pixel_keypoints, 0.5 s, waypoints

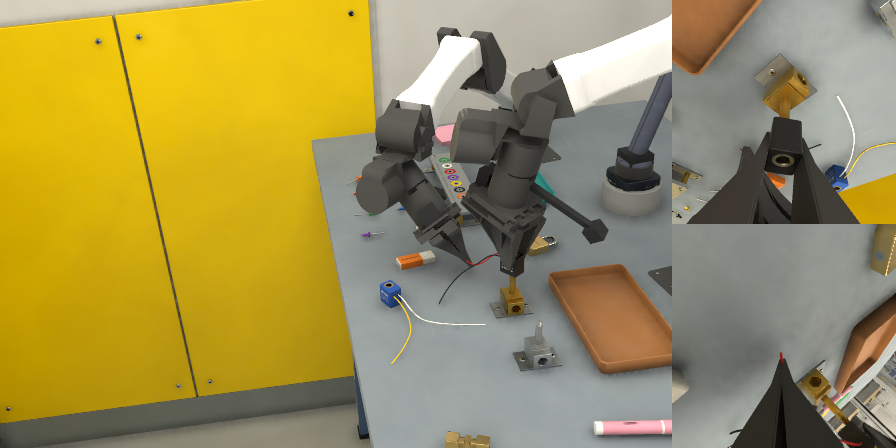R 212 59 1319, 59 80 -5, 79 -59 -17, 0. L 258 51 1187, -11 73 67, -75 38 -54, 22. Camera 1607, -8 -86 -51

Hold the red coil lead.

R586461505625555505635544505 L694479512659572514673561510
